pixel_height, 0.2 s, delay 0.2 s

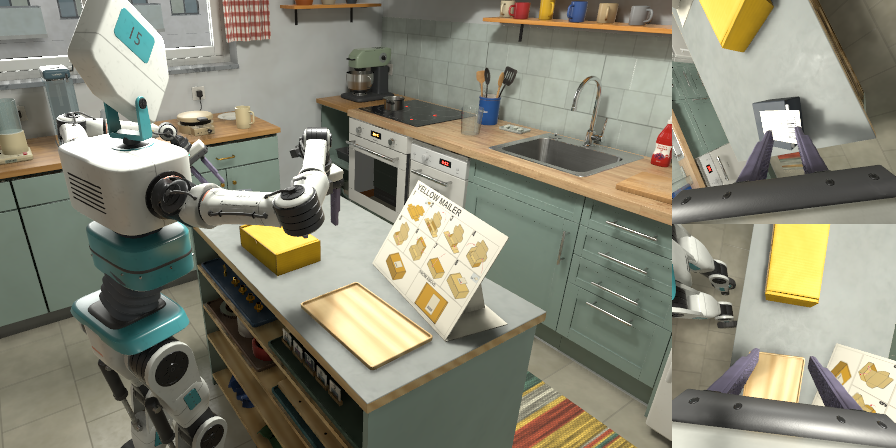R -48 597 1250, 0 99 17, 81 -10 58, 90. L -457 680 1803, 56 82 13, -80 57 -18, 40. Base. Camera 808, 0 43 90, 100 0 0

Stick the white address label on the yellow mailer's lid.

R318225212 L215188108 B500500500
